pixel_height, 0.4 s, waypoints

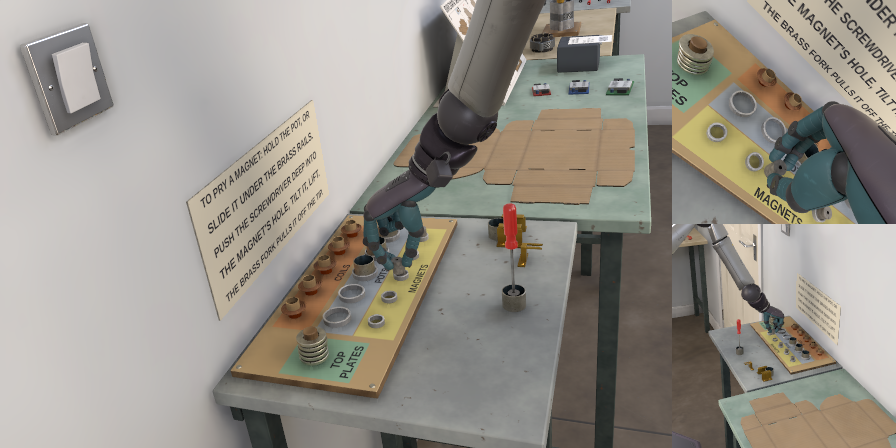R 16 490 847, 0 100 0, -97 0 25, 9, tips 15 34 124, 23 58 125, 6 57 124, -10 43 57, -22 41 52. Base. Camera 554, -7 44 89, 99 15 0

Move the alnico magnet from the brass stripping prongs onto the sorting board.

R385276038500514500491t501505499i500495499m500498499r500500500l501499500 B500500500
